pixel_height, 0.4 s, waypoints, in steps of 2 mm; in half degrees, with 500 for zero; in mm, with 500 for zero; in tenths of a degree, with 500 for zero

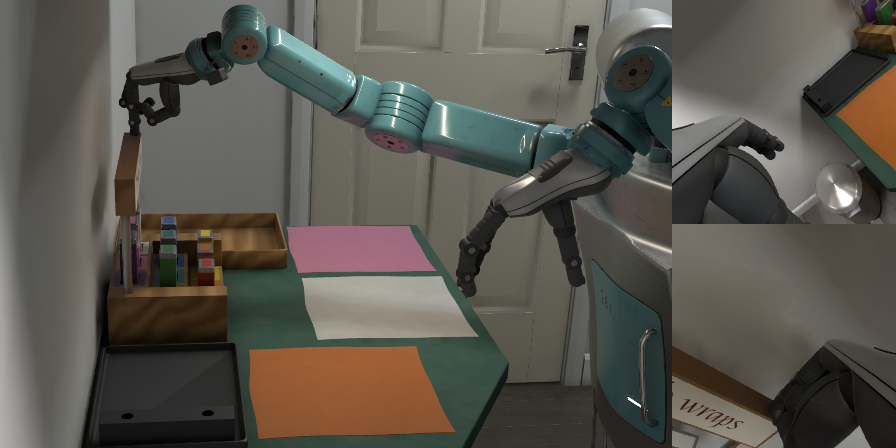R -289 365 1489, -32 94 6, -93 -33 17, 0, tips 21 44 80, 18 48 125, 6 44 75. L 203 372 945, 0 100 0, 98 0 19, 96, tips 15 12 123, 21 -106 124, 4 -106 125. Base. Camera 1416, 1 32 95, 100 -4 0

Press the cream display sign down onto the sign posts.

R136137518500500499500t500500500i500500499m500500500 L520277522500500500500 B500500500
